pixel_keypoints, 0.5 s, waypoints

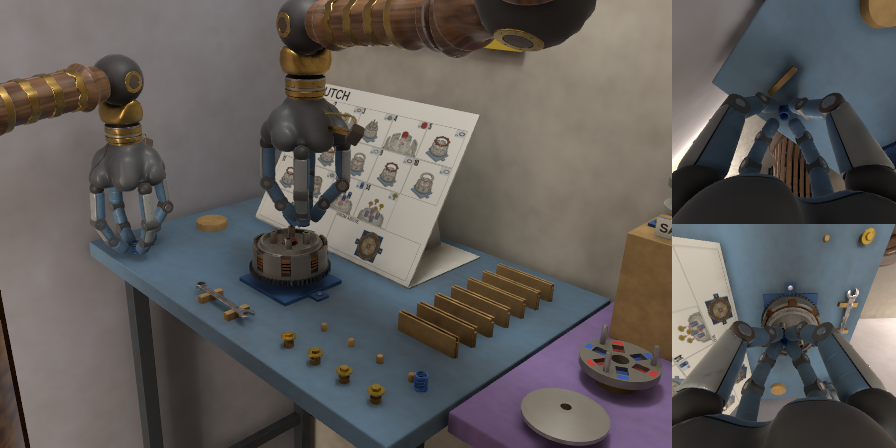R -49 -20 1038, -2 93 36, -100 -4 4, 12, tips 0 -15 177, 16 0 178, 0 16 177, -15 0 178. L -358 28 1180, -1 93 37, 74 -24 63, 28, tips 0 24 179, 24 0 179, 0 -24 179, -24 0 179. Base. Camera 1307, 1 -93 -36

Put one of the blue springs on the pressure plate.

R469385507476495508463494507t500510494i484500491m501486492r516500491 L293426500311517499288526501t500501500i500500500m500501500r500500500 B500500500
